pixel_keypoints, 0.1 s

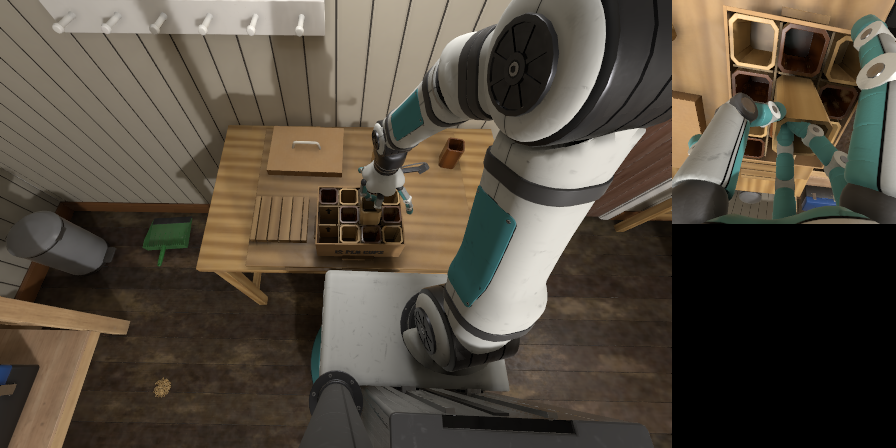R 118 -76 817, 1 40 92, -71 65 -27, 6, tips 0 -10 144, 89 -29 145, 6 10 144, -6 10 144, -95 -31 143. Base. Camera 902, 0 -42 -91

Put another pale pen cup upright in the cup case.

R550420516544455511540461512t500511493i500500500m495491494r505491495l496499496 B500500500
